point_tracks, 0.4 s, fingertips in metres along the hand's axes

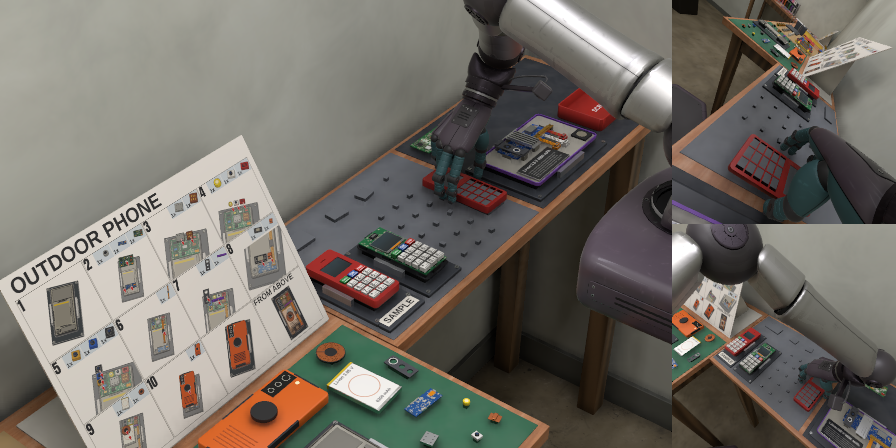R 215 -70 1892, 2 82 58, -65 45 -61, 73, tips 15 4 125, 24 91 126, 6 92 125, -10 40 66, -22 39 60. Base. Camera 1071, -2 -81 -58
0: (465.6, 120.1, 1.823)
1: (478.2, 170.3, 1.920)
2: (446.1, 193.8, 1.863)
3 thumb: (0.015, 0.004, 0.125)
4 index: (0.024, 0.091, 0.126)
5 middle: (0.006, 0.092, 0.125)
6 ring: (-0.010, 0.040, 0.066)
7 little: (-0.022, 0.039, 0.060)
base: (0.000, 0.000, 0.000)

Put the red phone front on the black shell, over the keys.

0: (465.4, 122.3, 1.825)
1: (476.4, 173.4, 1.920)
2: (447.5, 194.7, 1.868)
3 thumb: (0.015, 0.009, 0.124)
4 index: (0.024, 0.089, 0.126)
5 middle: (0.006, 0.087, 0.125)
7 little: (-0.021, 0.039, 0.060)
